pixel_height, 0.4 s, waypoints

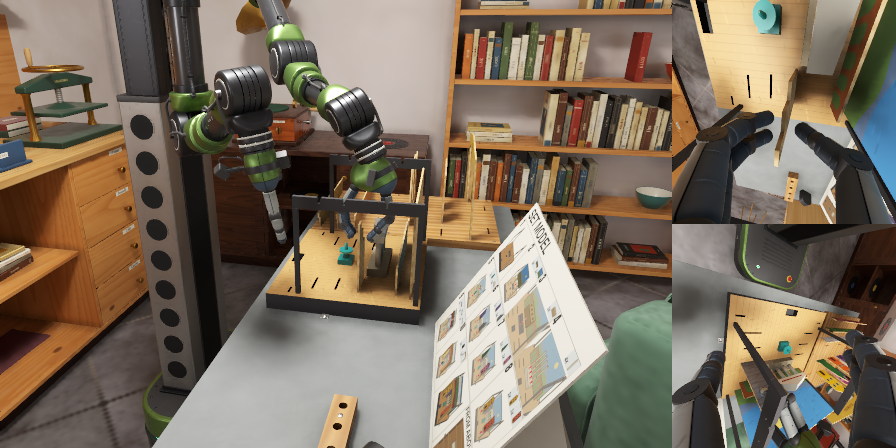R -114 327 908, 11 83 55, -18 -53 83, 126, tips 0 -75 145, 12 74 146, -12 74 146. L 51 391 921, -19 98 -10, 96 16 -23, 23, tips 0 21 146, 12 -19 146, -12 -19 146. Base. Camera 529, 0 38 93, 100 0 0

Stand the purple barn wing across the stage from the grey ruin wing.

R276203202i500500500m500500500 L364203195503502500501t500500500i500500500m500500500 B500500500
